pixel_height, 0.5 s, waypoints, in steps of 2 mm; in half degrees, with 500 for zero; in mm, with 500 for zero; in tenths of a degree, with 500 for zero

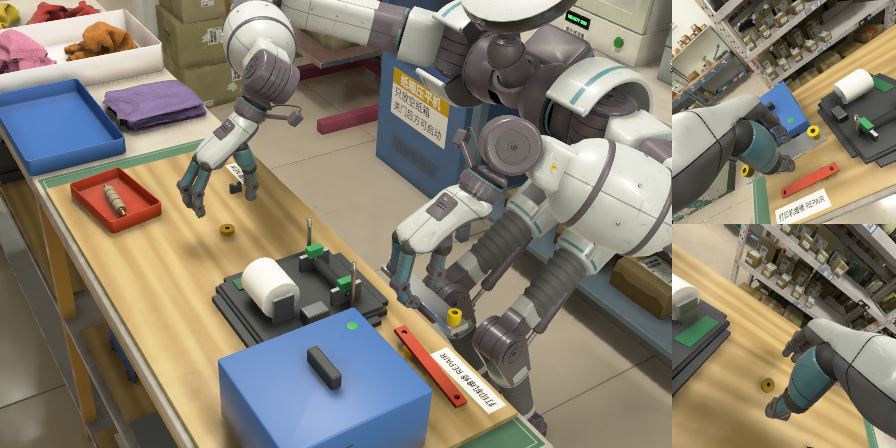R -187 872 1320, 0 100 1, -86 1 -51, 87, tips 22 3 154, 30 111 155, 6 110 154. L 153 781 962, 0 100 0, 85 0 53, 25, tips 21 -35 156, 31 -81 157, 4 -81 157. Base. Camera 1815, 2 57 82, 100 -3 0

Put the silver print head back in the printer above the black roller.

R223203466500500500472t499515499i500485500m500485500 L371246518500500500485t500462488i499517495m502518493 B500500500
